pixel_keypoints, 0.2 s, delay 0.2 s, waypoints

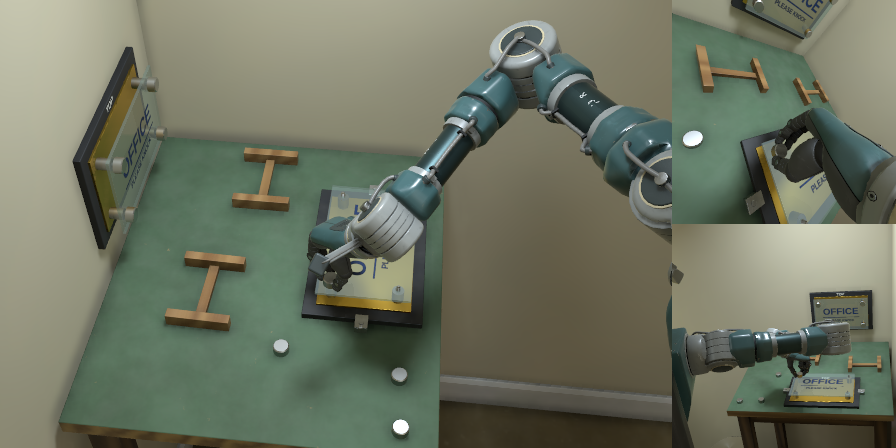R -8 82 1306, -2 68 73, -59 -59 54, 15, tips 16 30 124, 24 60 125, 6 60 124, -11 43 56, -22 42 51. Base. Camera 1919, 1 -68 -73

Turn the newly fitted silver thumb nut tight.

R495497501499582505491569498t507533485i496480491m500484492r501499501l500500500 B500500500
